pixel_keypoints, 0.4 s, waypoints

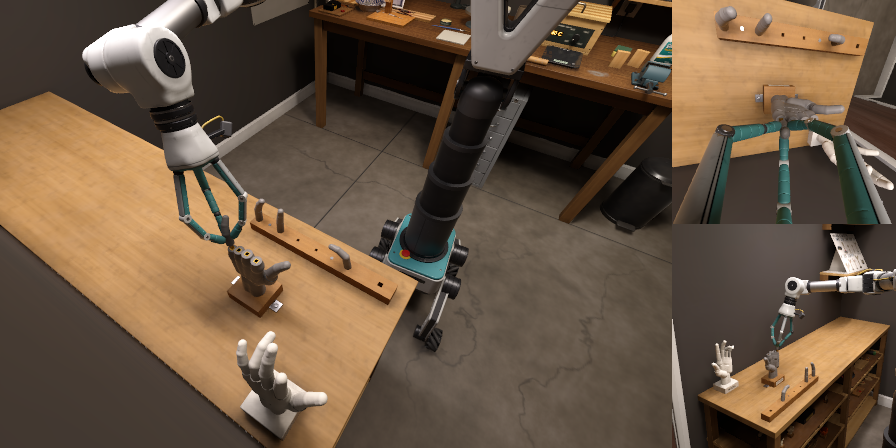R -204 19 583, 16 82 55, 49 42 -76, 10, tips 0 -11 199, 10 6 199, -11 6 199. Base. Camera 653, 3 -65 -76

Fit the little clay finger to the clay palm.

R366429504389511498392518511t500515495i481488491m519488491 B500500500
